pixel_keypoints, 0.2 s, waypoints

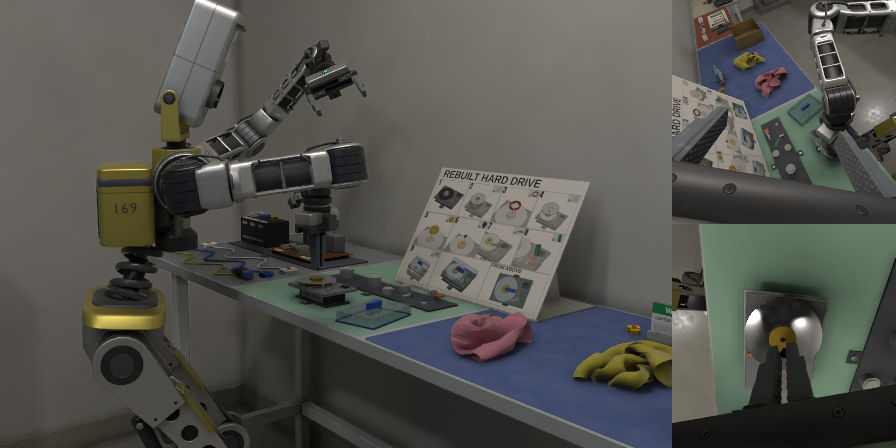R -43 88 1793, 0 99 16, 57 -13 81, 7. L 12 -304 1898, 30 65 -70, -92 40 -2, 110. Base. Camera 1259, 0 -99 -16

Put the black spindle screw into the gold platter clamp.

R480485501477562503482560500 L490279500 B500500500
